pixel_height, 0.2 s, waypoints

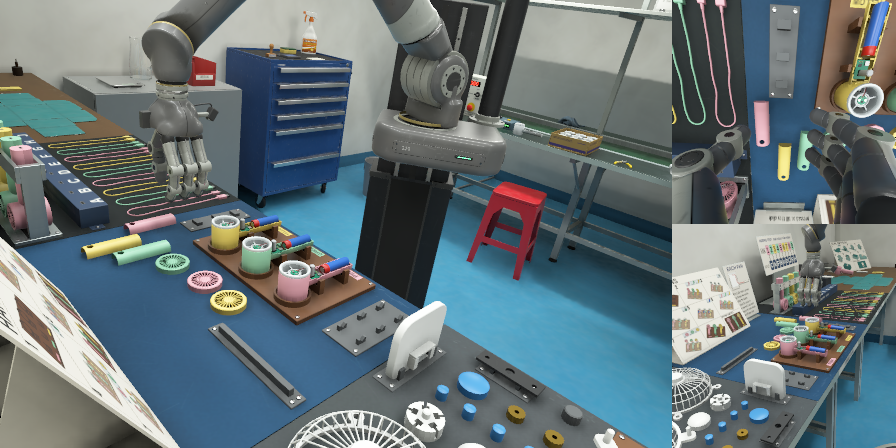R -293 386 951, 0 100 -1, 70 -1 -71, 77, tips 0 -57 176, 30 42 178, 0 42 178, -30 43 178. Base. Camera 502, 5 42 91, 99 -12 0

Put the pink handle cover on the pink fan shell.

R151195073502500501475t500518500i500492500m500491500r500492500 B500500500
